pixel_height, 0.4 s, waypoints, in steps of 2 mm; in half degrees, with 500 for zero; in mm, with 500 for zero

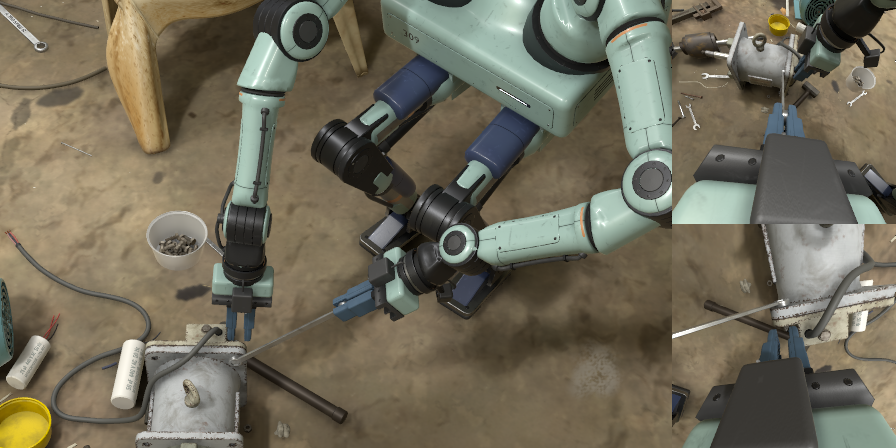R -80 1500 1087, -5 98 -20, -100 -6 -1, 16. L 85 1383 1050, -76 65 -2, -3 0 100, 7. Camera 1671, 4 75 66, 100 -5 0

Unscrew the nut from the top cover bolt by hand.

R235330084498500500500 L365333110500501539493
